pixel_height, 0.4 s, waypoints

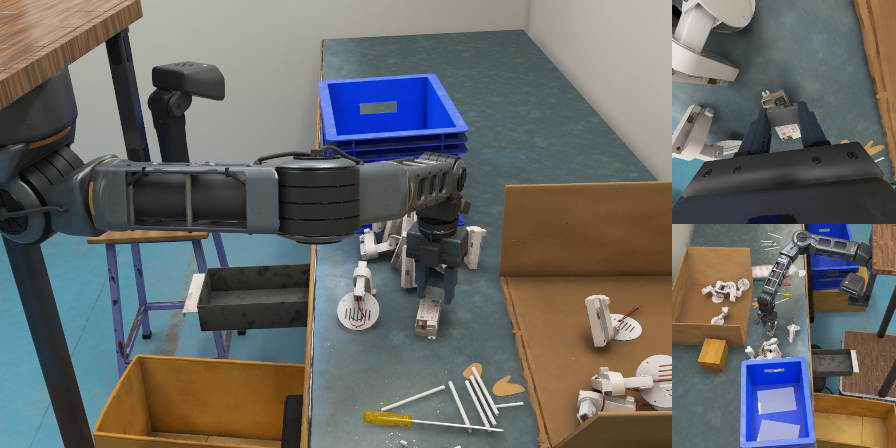R 139 744 1102, -1 100 -1, 91 1 -42, 39. Camera 881, -2 48 88, 100 5 0

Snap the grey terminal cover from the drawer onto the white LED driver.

R436284131500504499490
